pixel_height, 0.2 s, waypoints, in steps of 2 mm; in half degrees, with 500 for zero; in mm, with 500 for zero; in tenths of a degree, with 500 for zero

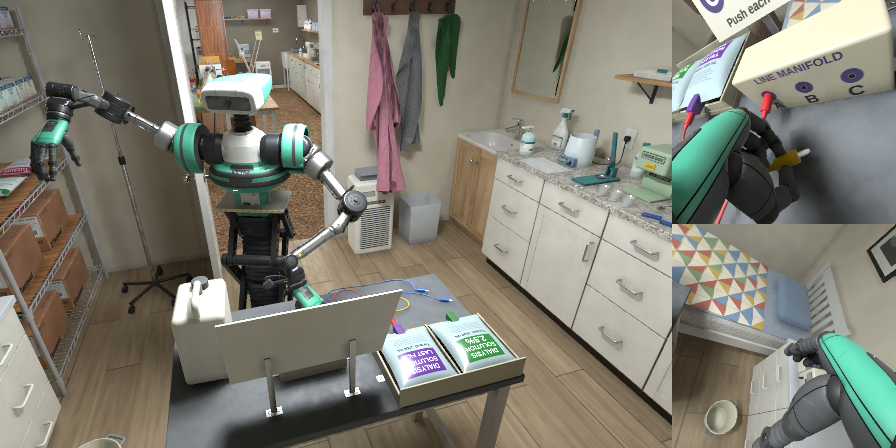R -775 388 1095, 0 100 0, -9 0 -100, 96, tips 15 -12 123, 21 106 124, 4 106 125, -13 107 122, -28 104 102. L -107 925 1037, -2 100 -4, -73 1 68, 1, tips 18 -34 106, 18 -58 108, 7 -44 63, -10 -41 57, -22 -41 52. Base. Camera 1754, -1 46 89, 100 2 0

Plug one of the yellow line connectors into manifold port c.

R064169683500500500500 L301325421504470517499t502489494i502512493m500499499r500499499l500500499 B500500500
